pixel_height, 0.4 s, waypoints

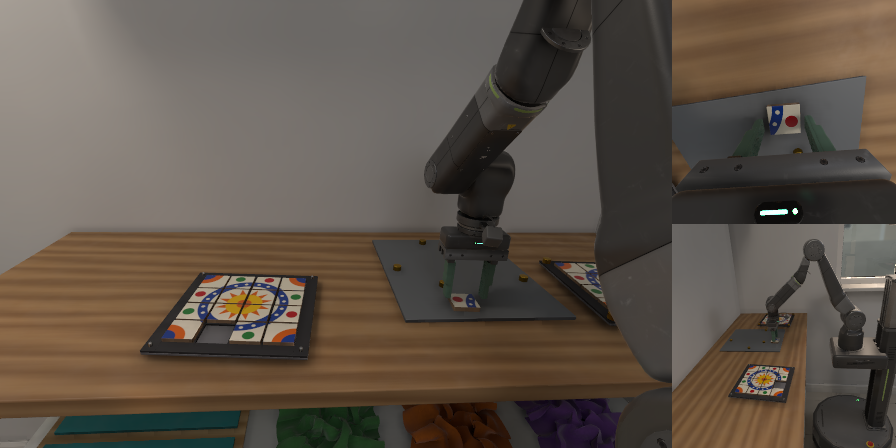R 253 349 609, 0 100 0, -100 0 0, 57. Base. Camera 387, 1 34 94, 100 -3 0

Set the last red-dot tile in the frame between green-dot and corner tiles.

R464291036
